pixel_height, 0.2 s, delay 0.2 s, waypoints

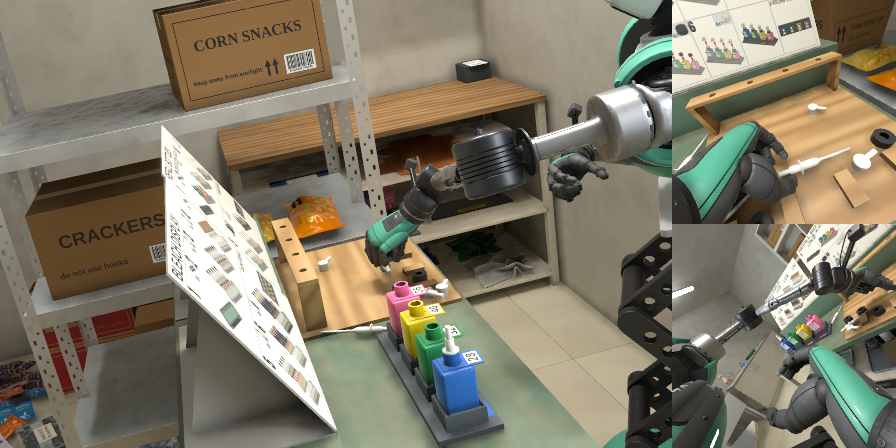R 396 524 1450, 28 1 -96, -96 1 -28, 51, tips 15 14 124, 24 80 126, 6 80 125, -10 40 66, -21 39 60. L -8 660 1540, -8 91 40, 98 0 19, 16, tips 15 -25 124, 15 -67 126, 7 -44 74, -10 -40 66, -21 -39 60. Base. Camera 707, -6 34 94, 99 17 0

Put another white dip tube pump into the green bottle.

R585178184501500500499t500500500i500500500m500500500r500500500l500500500 L386265029500501500491t500494500i501509500m500500500r500500499l501500499 B500500500
